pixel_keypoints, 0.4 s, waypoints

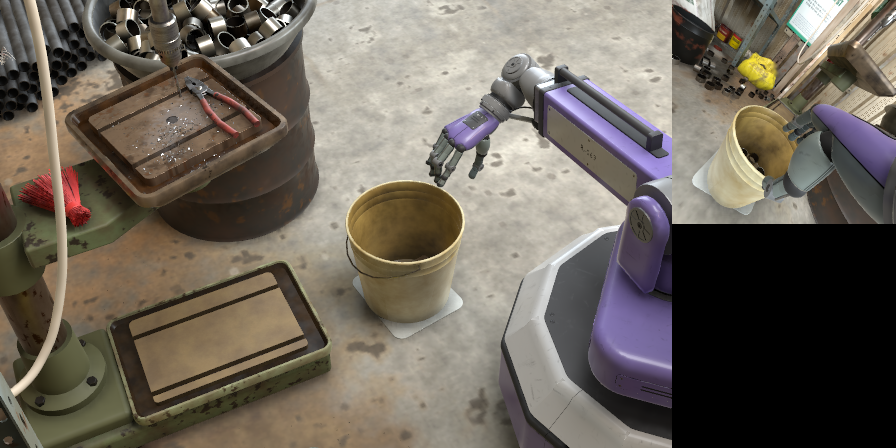R 239 -94 1769, -19 81 56, -81 19 -55, 70, tips 15 7 122, 21 95 121, 4 89 123, -12 90 119, -28 91 104. Camera 1479, -7 -71 -70

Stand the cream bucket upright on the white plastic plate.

R642324489642400490607412489t500499500i500497501m500501500r500501500l500500500
